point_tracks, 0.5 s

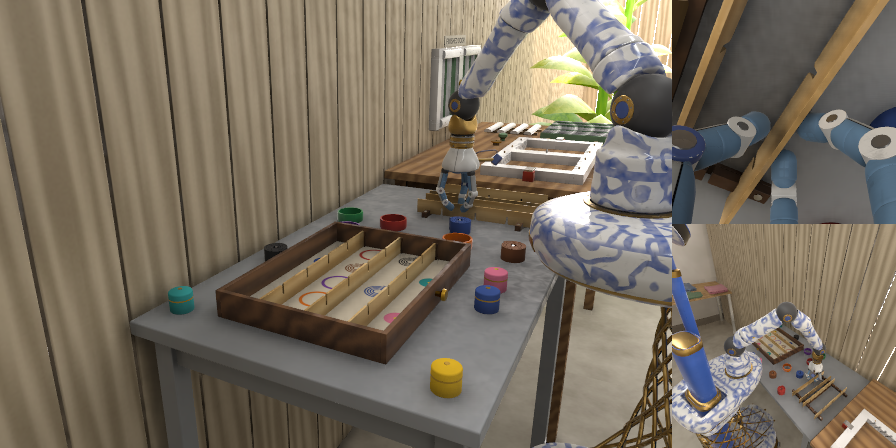R 311 -49 1436, 2 95 32, -49 29 -82, 21, tips 0 -19 147, 16 9 146, -16 9 147. Base. Camera 458, -2 -95 -32
0: (460.0, 157.2, 1.398)
1: (460.0, 201.7, 1.453)
2: (455.0, 205.9, 1.419)
3: (0.000, -0.019, 0.147)
4: (0.016, 0.009, 0.146)
5: (-0.016, 0.009, 0.147)
base: (0.000, 0.000, 0.000)

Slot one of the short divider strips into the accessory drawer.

0: (460.0, 157.4, 1.398)
1: (458.8, 203.0, 1.444)
2: (456.3, 205.0, 1.428)
3: (0.000, -0.008, 0.147)
4: (0.008, 0.004, 0.146)
5: (-0.008, 0.005, 0.146)
